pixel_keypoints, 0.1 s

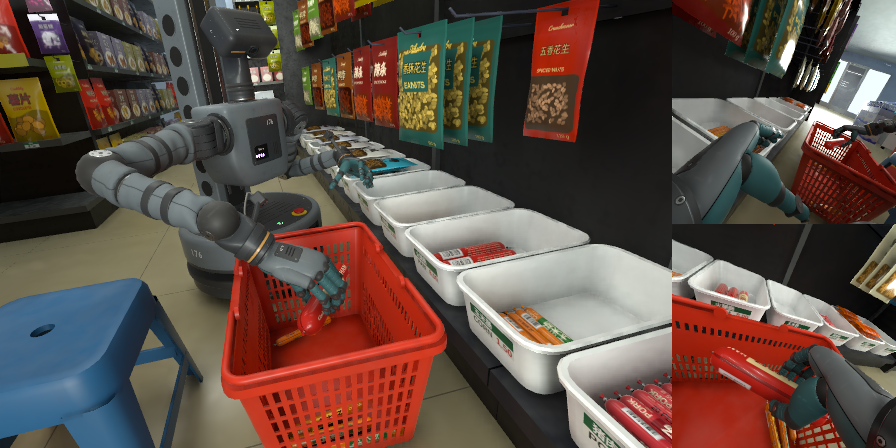R -27 130 628, 27 80 53, 94 -12 -31, 36, tips 16 22 124, 21 74 125, 4 74 125, -13 73 121, -27 70 109. L 34 -125 1062, -32 74 -60, -80 12 59, 96, tips 15 12 123, 21 -106 124, 4 -106 125, -13 -107 122, -28 -104 102. Camera 591, -9 -92 -38

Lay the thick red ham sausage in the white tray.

R463495491487576480508565487t501540484i499477494m501488496r500495499l500498500 L521400500
